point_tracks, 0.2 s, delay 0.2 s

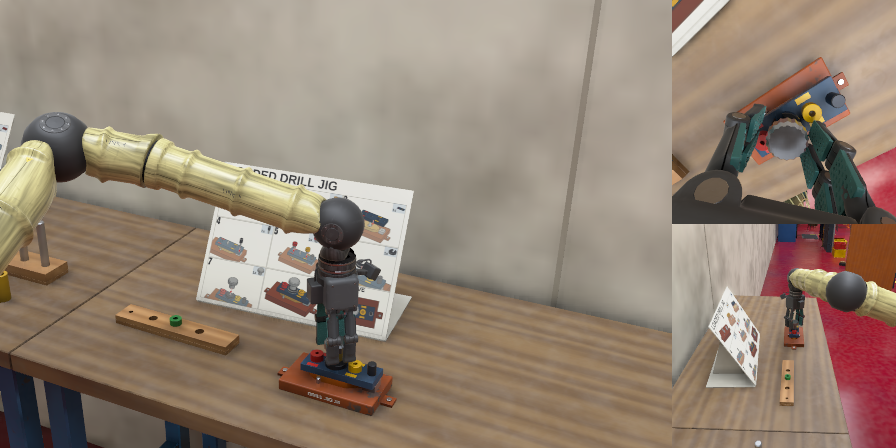R -1 210 1442, -2 91 42, 28 40 -87, 54. Base. Camera 875, 2 -91 -41
0: (335.8, 282.5, 1.392)
1: (328.8, 331.8, 1.474)
2: (340.6, 354.4, 1.409)
base: (0.000, 0.000, 0.000)

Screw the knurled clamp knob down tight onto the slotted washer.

0: (335.5, 282.3, 1.392)
1: (316.7, 336.4, 1.459)
2: (352.5, 349.4, 1.423)
